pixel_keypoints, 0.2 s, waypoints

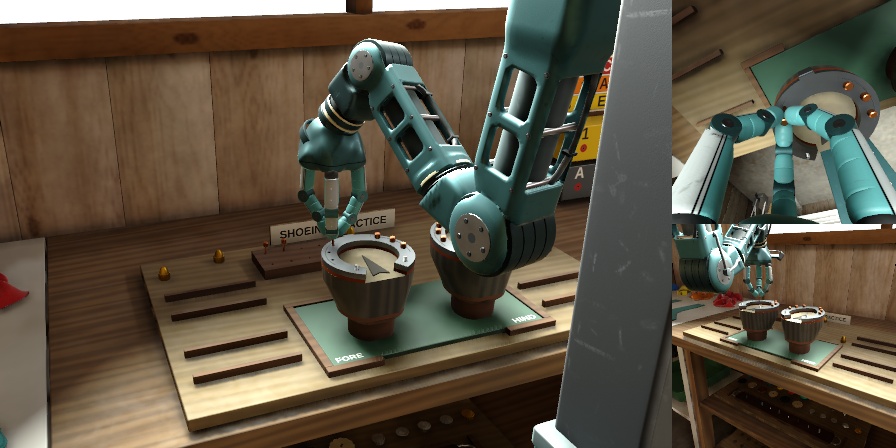R -5 4 975, 0 93 38, 85 20 -49, 3, tips 0 -9 152, 9 5 152, -9 5 151. Base. Camera 1417, 0 -92 -38

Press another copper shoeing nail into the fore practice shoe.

R495388503491506502501510504t500512493i485491490m515492491 B500500500
